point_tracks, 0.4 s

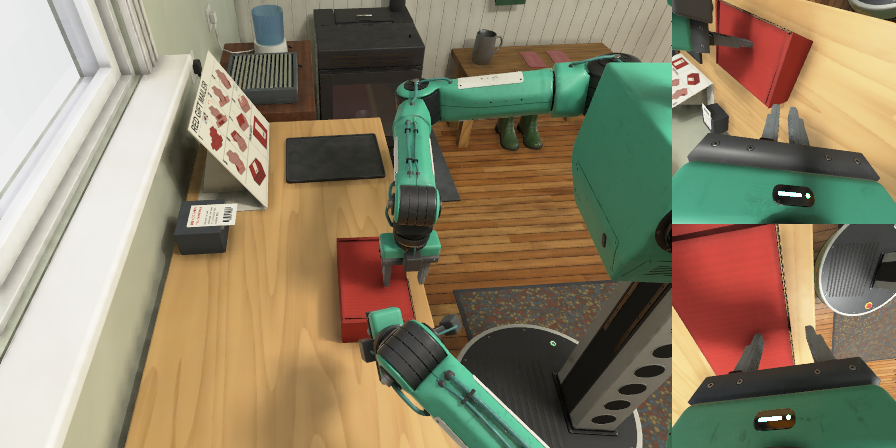R 142 115 950, 0 71 71, 100 -6 6, 62. L 70 202 803, -14 14 98, 20 97 -11, 14. Base. Camera 836, -1 -71 -70
0: (409.3, 238.5, 0.866)
1: (383.6, 279.0, 0.948)
2: (422.1, 276.3, 0.953)
10: (392.7, 345.9, 0.685)
11: (376.5, 346.6, 0.801)
12: (372.5, 327.7, 0.805)
base: (0.000, 0.000, 0.000)

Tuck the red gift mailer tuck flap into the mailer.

0: (403.0, 227.9, 0.860)
1: (384.0, 269.3, 0.942)
2: (407.5, 267.9, 0.946)
10: (392.7, 346.2, 0.686)
11: (376.6, 346.8, 0.801)
12: (372.6, 327.9, 0.805)
